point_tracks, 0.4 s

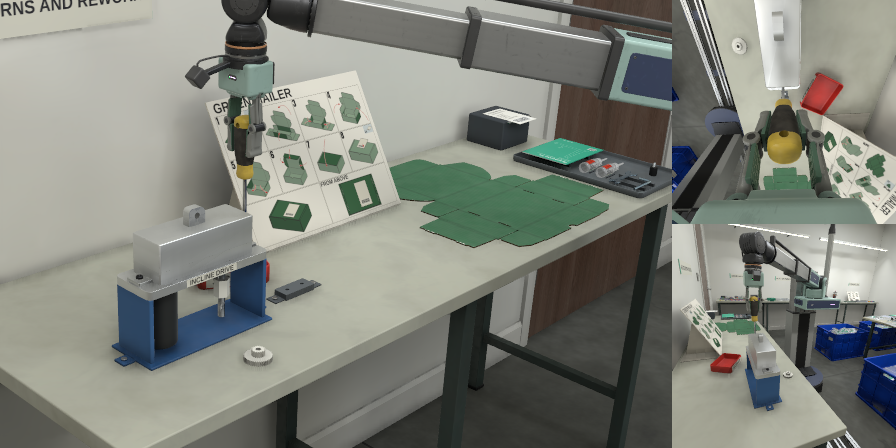R -143 -125 1633, -5 93 37, -72 -29 63, 31. Camera 1581, 5 -93 -38
0: (244.6, 67.2, 1.589)
1: (254.5, 146.6, 1.617)
2: (232.8, 138.8, 1.649)

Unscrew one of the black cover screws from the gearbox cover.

0: (244.7, 72.2, 1.589)
1: (258.2, 149.1, 1.630)
2: (229.2, 145.7, 1.639)
